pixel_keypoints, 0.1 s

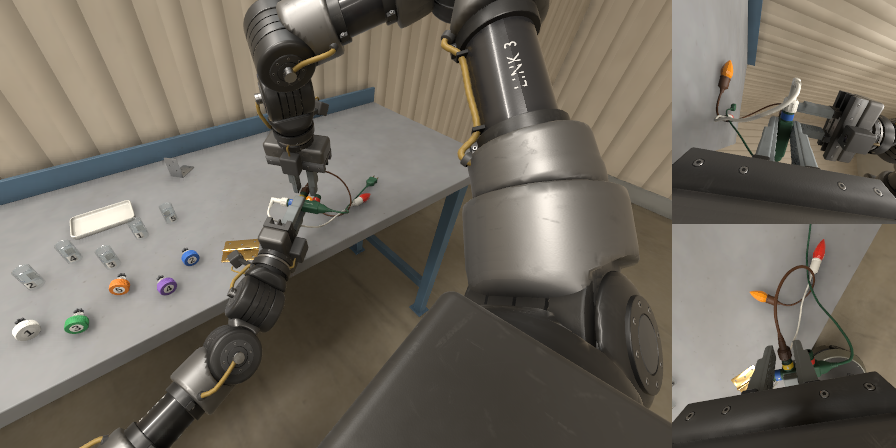R -63 -75 625, 5 59 81, 96 19 -20, 25. L -73 -35 608, 28 -79 55, -6 -58 -81, 18. Camera 487, 0 -74 -67

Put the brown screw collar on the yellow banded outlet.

R455354466449425478483436464 L440549499462467511463477488
